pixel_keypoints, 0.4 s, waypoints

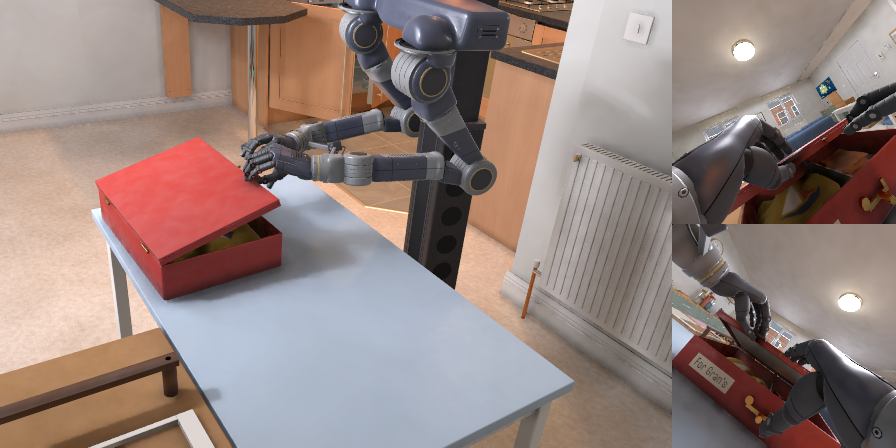R -186 -132 1583, -51 80 -32, -28 -51 -81, 96, tips 15 -12 123, 21 106 124, 4 106 125, -13 107 122, -28 105 102. L -186 -109 1438, -82 47 33, 57 66 49, 13, tips 15 -33 124, 21 -61 126, 4 -61 125, -12 -61 121, -27 -63 109. Base. Camera 776, 6 -88 -48

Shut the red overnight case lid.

R451366500434439500416399500t500500500i500500500m500499500r500500500l500499500 L462404514425451512415433511t500501500i500500500m500500500r500500500l500500500 B500500500
